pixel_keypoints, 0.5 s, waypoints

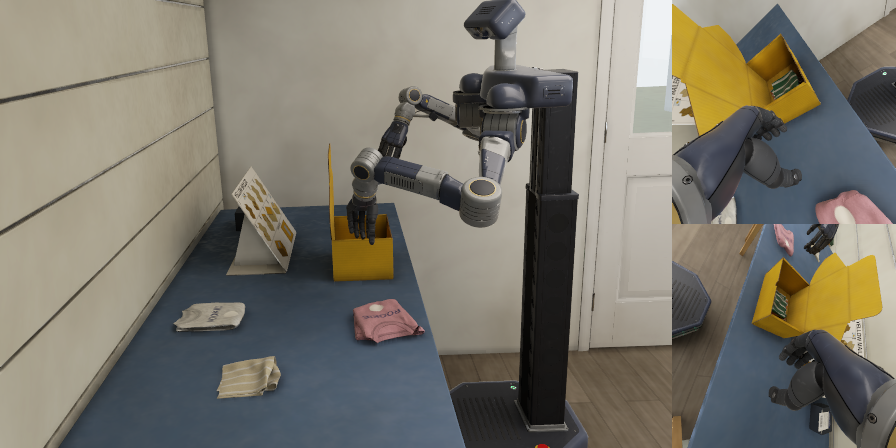R 205 -219 2294, -13 84 52, -38 44 -81, 45, tips 15 17 124, 21 76 126, 4 77 125, -13 77 121, -27 79 109. L 91 35 1775, 6 98 17, 12 17 -98, 64, tips 15 -7 124, 21 -86 125, 4 -86 125, -13 -87 121, -27 -89 109. Base. Camera 728, -4 -96 -29

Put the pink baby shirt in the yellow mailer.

R563360500t500500500m500500500r500500500l500500500 L531477446538550441531540449t500502500i500497500m500498500r500498500l500498499 B500500500
